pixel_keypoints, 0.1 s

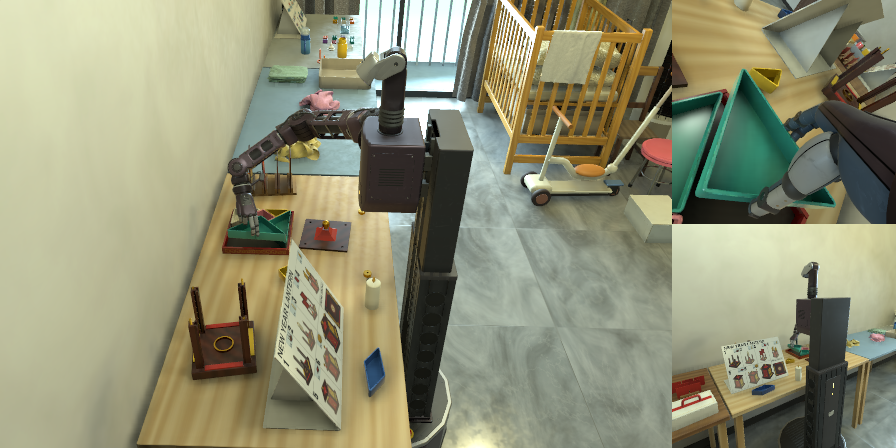R -284 8 1899, -2 81 59, 34 56 -75, 72, tips 13 -5 105, 20 83 106, 5 76 105, -8 36 47, -18 35 43. Base. Camera 1226, 2 -81 -59

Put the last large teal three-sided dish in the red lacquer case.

R413458503413493500419512506t501524502i499489502m500487498r500500500l500500500 B500500500
